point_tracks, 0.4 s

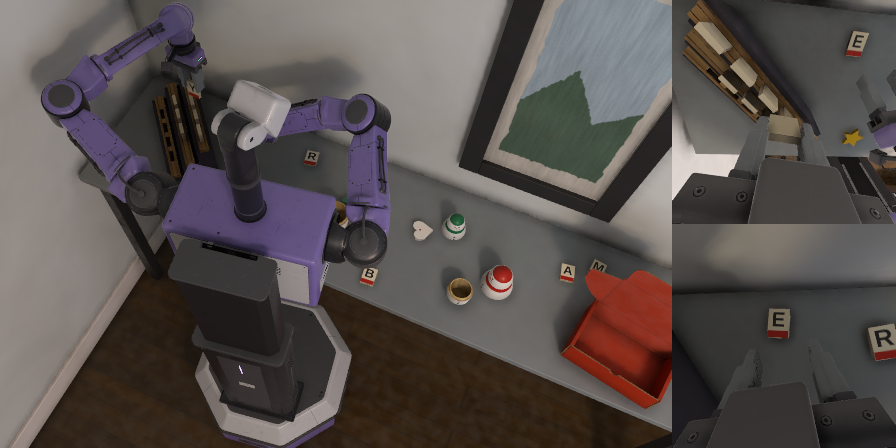R -204 -261 1852, 4 -8 100, 97 24 -2, 54. L -388 -381 1749, 1 57 82, 86 41 -29, 35. Base. Camera 1595, 2 -48 -88
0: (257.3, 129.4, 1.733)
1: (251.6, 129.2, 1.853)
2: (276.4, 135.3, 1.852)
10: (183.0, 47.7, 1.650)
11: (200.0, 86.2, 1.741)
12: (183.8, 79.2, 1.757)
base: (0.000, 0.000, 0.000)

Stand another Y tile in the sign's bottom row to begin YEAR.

0: (254.5, 111.9, 1.782)
1: (251.7, 123.4, 1.905)
2: (274.0, 132.4, 1.892)
10: (153.4, 48.8, 1.692)
11: (166.4, 83.0, 1.791)
12: (162.4, 78.9, 1.800)
